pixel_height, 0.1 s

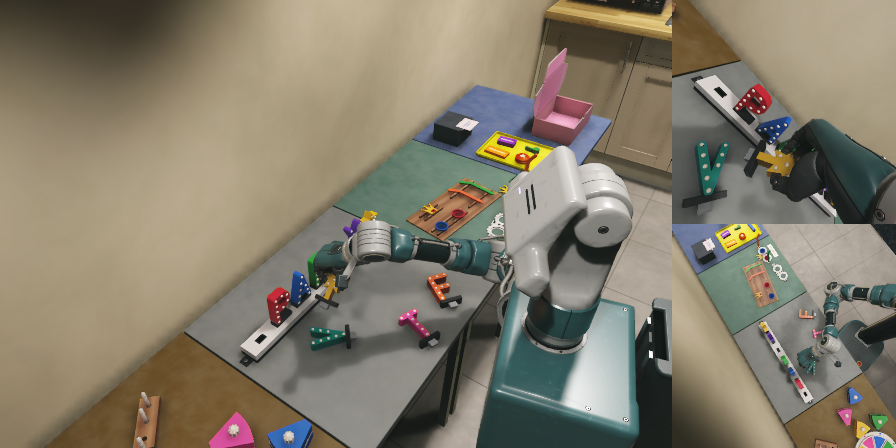R -43 921 882, 3 99 15, -86 -5 51, 16, tips 15 24 124, 15 66 125, 7 45 63, -10 42 56, -22 42 51. Base. Camera 1045, -2 64 77, 100 4 0

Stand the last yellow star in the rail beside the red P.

R322288134510482500485t501511497i501489497m500500500r500500500l501499500
